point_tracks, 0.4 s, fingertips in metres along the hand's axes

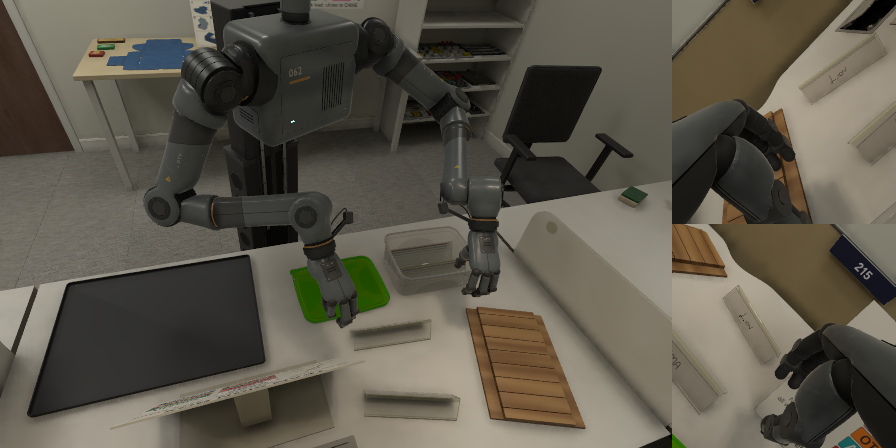R 5 180 779, -6 73 69, 48 62 -62, 40, tips 17 18 124, 26 75 124, 6 75 124, -13 40 66. L 314 142 869, -7 73 68, -7 -68 73, 63, tips 17 13 122, 25 -67 125, 6 -67 124, -14 -67 121. Base. Camera 814, 7 -73 -68
0: (340.8, 270.9, 0.696)
1: (330.5, 295.8, 0.797)
2: (344.1, 317.0, 0.760)
3 thumb: (0.017, 0.018, 0.124)
4 index: (0.026, 0.075, 0.124)
5 middle: (0.006, 0.075, 0.124)
6 ring: (-0.013, 0.040, 0.066)
10: (482.6, 247.8, 0.788)
11: (459.9, 268.7, 0.899)
12: (471.4, 296.2, 0.839)
13 thumb: (0.017, 0.013, 0.122)
14 index: (0.025, -0.067, 0.125)
15 middle: (0.006, -0.067, 0.124)
16 ring: (-0.014, -0.067, 0.121)
base: (0.000, 0.000, 0.000)

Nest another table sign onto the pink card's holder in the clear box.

0: (339.8, 268.6, 0.698)
1: (329.7, 294.0, 0.798)
2: (343.3, 315.0, 0.761)
10: (481.2, 245.2, 0.789)
11: (458.8, 266.6, 0.901)
12: (470.3, 293.8, 0.840)
15 middle: (0.006, -0.067, 0.125)
16 ring: (-0.014, -0.066, 0.121)
base: (0.015, 0.000, -0.020)
